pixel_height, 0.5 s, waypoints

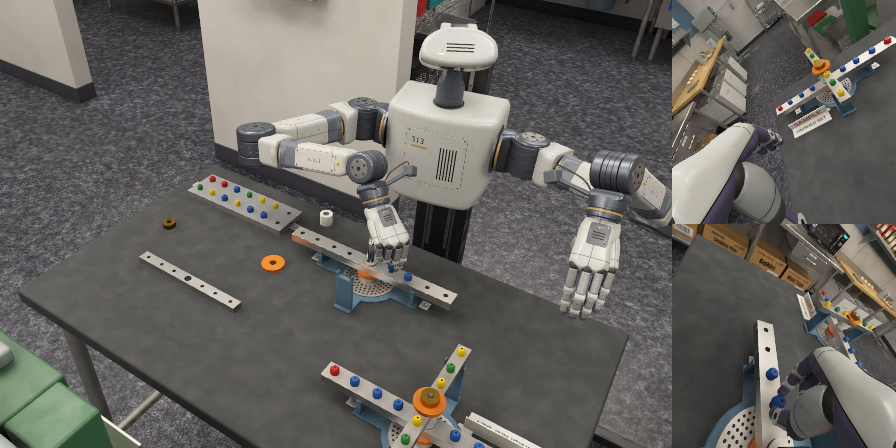R 140 887 1009, 1 100 -2, 45 -2 -90, 5, tips 15 33 124, 15 61 125, 7 45 65, -10 43 57, -22 41 52. L 441 758 797, 0 100 0, 41 0 91, 96, tips 15 12 123, 21 -106 124, 4 -106 125, -13 -107 122, -28 -104 102. Base. Camera 971, 1 61 79, 100 -2 0

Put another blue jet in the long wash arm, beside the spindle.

R391265074500500500495t501507498i500494498m500500500r500500500l500500500 L571288213 B500500500
